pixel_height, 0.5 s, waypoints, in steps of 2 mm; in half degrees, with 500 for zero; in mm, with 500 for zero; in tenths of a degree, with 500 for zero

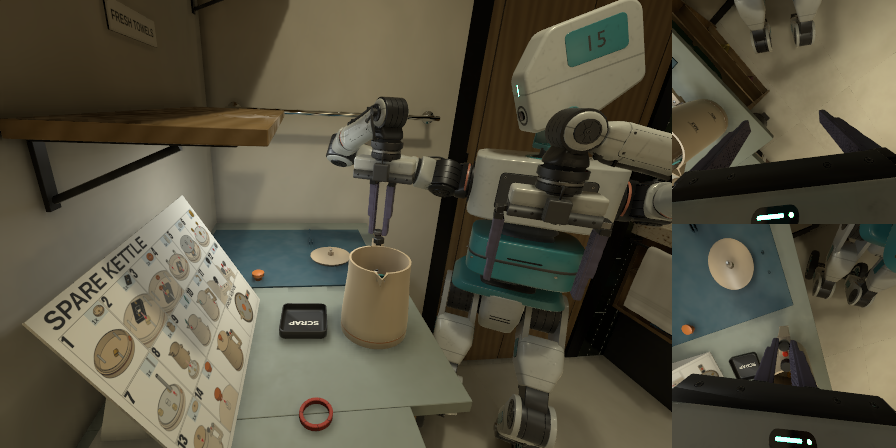R 113 273 711, 0 100 0, 94 0 -34, 20. L 358 280 503, 0 100 0, 92 0 -40, 128. Base. Camera 1261, 2 35 94, 100 -5 0

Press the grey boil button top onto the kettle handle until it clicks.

R377232489500500500480 L530280490 B500500500
